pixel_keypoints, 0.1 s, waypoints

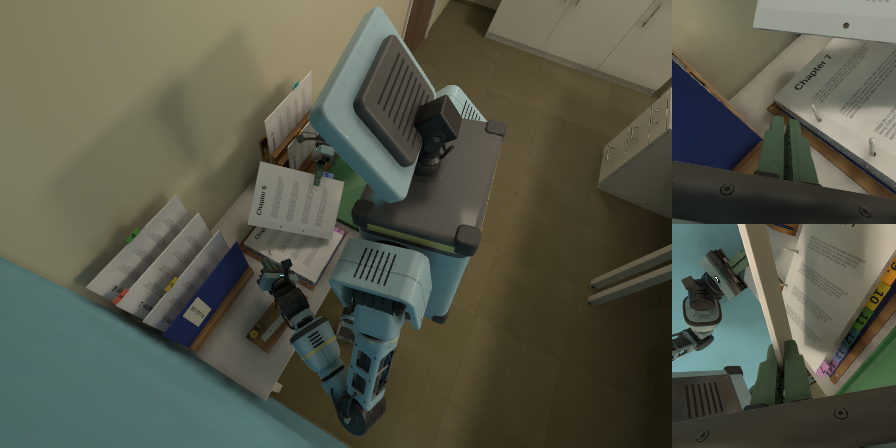R -68 -143 1134, -22 97 6, -31 -13 94, 4. L -225 125 1066, -51 -46 72, 77 14 63, 4. Base. Camera 1126, 6 -48 -87

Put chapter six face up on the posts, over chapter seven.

R489402515479452504479452496 L444589500434556503426556497 B500500500
